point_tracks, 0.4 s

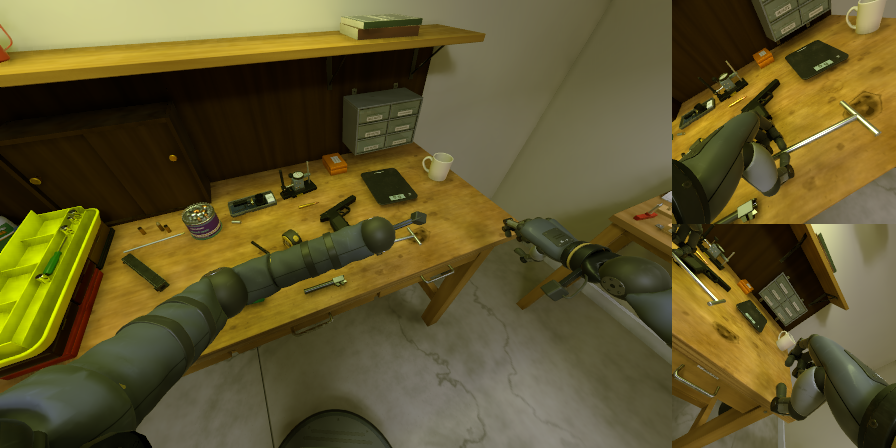R 437 48 594, 9 25 96, -36 -90 26, 16, tips 17 25 107, 17 69 108, 6 44 75, -10 40 66, -21 39 59. L 111 66 684, 24 62 74, 28 69 -67, 0, tips 18 -35 106, 19 -54 108, 7 -45 63, -10 -43 56, -22 -41 51. Head 3 46. Camera 614, 0 -69 -72
0: (547.4, 232.0, 0.479)
1: (514.1, 248.9, 0.590)
2: (506.2, 235.7, 0.599)
3: (0.017, 0.025, 0.107)
4: (0.017, 0.069, 0.108)
5: (0.006, 0.044, 0.075)
6: (-0.010, 0.040, 0.066)
7: (-0.021, 0.039, 0.059)
10: (368.0, 219.3, 0.594)
11: (375.1, 248.5, 0.677)
12: (372.4, 243.3, 0.690)
13: (0.018, -0.035, 0.106)
14: (0.019, -0.054, 0.108)
15: (0.007, -0.045, 0.063)
16: (-0.010, -0.043, 0.056)
17: (-0.022, -0.041, 0.051)
head: (0.054, 0.804)

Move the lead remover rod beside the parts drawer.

0: (546.9, 232.1, 0.479)
1: (513.7, 248.9, 0.590)
2: (505.8, 235.7, 0.599)
7: (-0.021, 0.040, 0.059)
10: (380.6, 239.7, 0.635)
11: (386.0, 263.8, 0.720)
12: (382.7, 258.7, 0.733)
13: (0.018, -0.041, 0.104)
14: (0.020, -0.047, 0.103)
17: (-0.021, -0.041, 0.051)
